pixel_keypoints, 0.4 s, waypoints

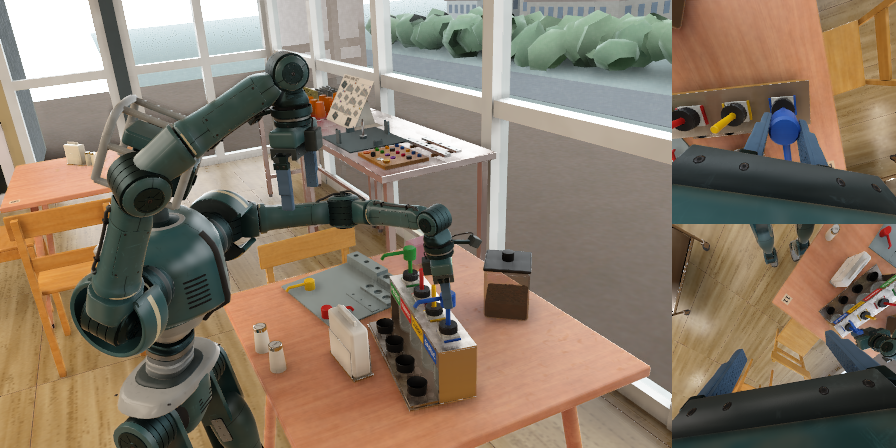R -63 -58 1033, 8 92 38, 30 -39 87, 110. L 268 180 1396, 21 91 36, -13 40 -91, 35. Base. Camera 1804, -8 -92 -38

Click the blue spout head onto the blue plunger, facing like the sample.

R456350500 L602550503610624506609608500 B500500500
